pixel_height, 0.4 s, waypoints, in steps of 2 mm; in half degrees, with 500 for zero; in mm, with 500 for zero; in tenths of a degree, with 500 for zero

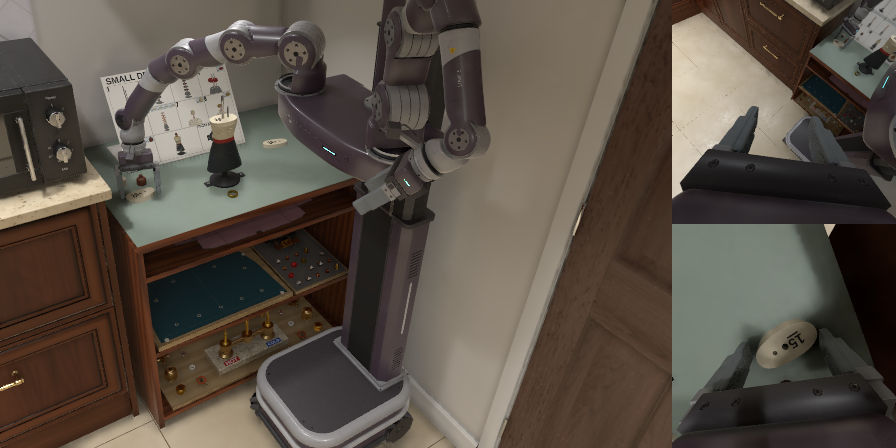R -506 1063 1607, 8 98 -19, -94 1 -34, 94. L 109 650 1016, -68 70 22, 32 1 95, 69. Base. Camera 1884, 4 58 81, 100 -7 0

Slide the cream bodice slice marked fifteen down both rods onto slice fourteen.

R140192408500470500500 L367194617500500500500 B500500500
